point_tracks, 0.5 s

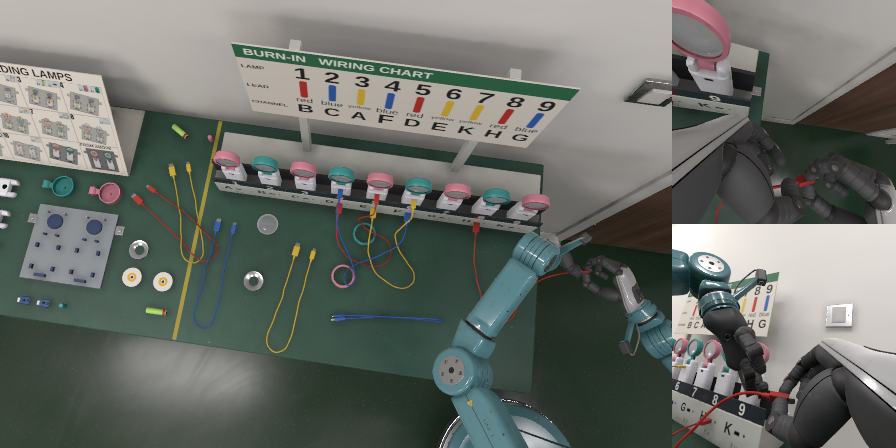R 566 101 1227, -73 -35 59, 0 -87 -50, 0, tips 18 35 106, 19 54 108, 7 44 68. L 542 97 1213, 76 53 39, 9 51 -86, 9, tips 17 -30 106, 18 -64 108, 6 -43 74. Base. Camera 1357, 1 -24 -97
0: (636.9, 288.6, 1.156)
1: (580.4, 270.4, 1.232)
2: (582.4, 263.2, 1.222)
3: (0.018, 0.035, 0.106)
4: (0.019, 0.054, 0.108)
5: (0.007, 0.044, 0.068)
10: (541.7, 238.7, 1.167)
11: (576.8, 269.6, 1.201)
12: (570.8, 262.3, 1.226)
13: (0.017, -0.030, 0.106)
14: (0.018, -0.064, 0.108)
15: (0.006, -0.043, 0.074)
base: (0.000, 0.000, 0.000)

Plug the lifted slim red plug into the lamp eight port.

0: (636.9, 288.6, 1.156)
1: (580.4, 270.3, 1.232)
2: (582.4, 263.1, 1.222)
3: (0.018, 0.038, 0.106)
4: (0.019, 0.052, 0.107)
10: (543.8, 240.6, 1.170)
11: (579.0, 271.2, 1.204)
12: (572.9, 263.9, 1.229)
15: (0.007, -0.043, 0.074)
